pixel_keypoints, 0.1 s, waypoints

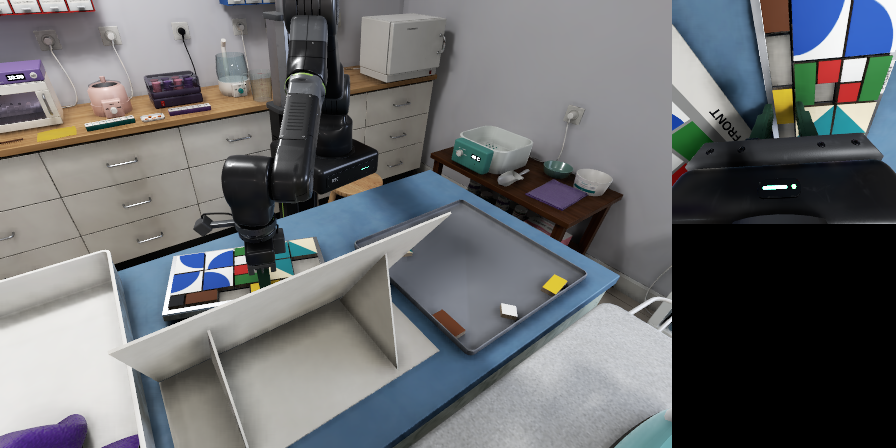R -137 112 700, -1 81 59, -23 -57 79, 31. Base. Camera 541, 1 -81 -58

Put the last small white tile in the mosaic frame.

R421507495430596495428568495 B501500500
